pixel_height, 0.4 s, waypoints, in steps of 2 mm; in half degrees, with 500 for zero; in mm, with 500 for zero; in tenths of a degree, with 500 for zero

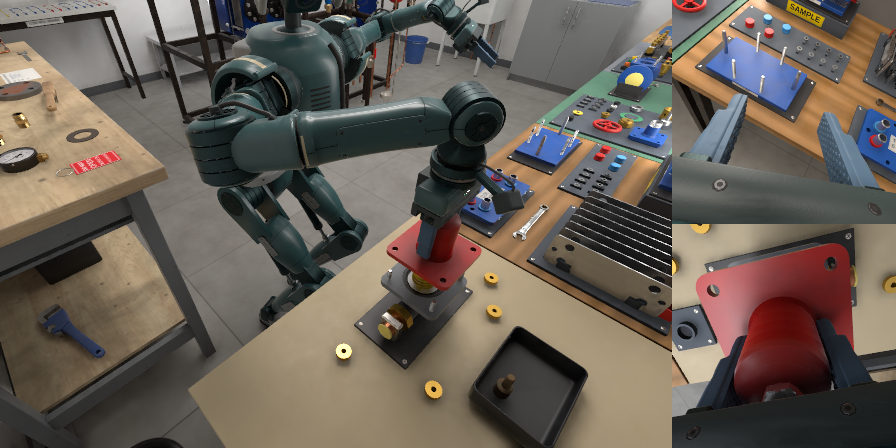R 162 382 388, 1 100 0, -70 1 -71, 54. L 458 308 1065, 76 55 -35, -42 1 -91, 60. Base. Camera 1354, 1 67 74, 100 -1 0

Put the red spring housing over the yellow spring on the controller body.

R429253468500500500490 L491058523 B500500500
